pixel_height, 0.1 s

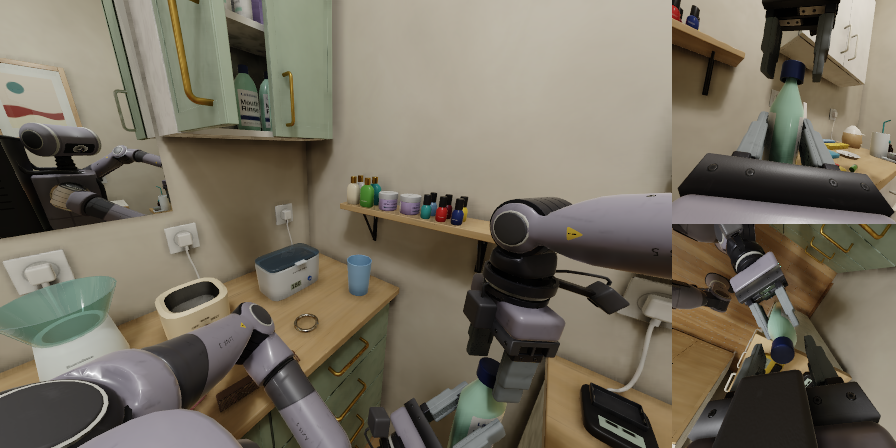R 216 288 234, 0 100 0, 6 0 100, 57. L 212 368 230, 86 -45 23, 26 0 -96, 44. Head 43 18. Camera 474, 0 31 95, 100 0 0

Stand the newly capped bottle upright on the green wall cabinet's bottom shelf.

R490366187500500500499 L477408108500500500494
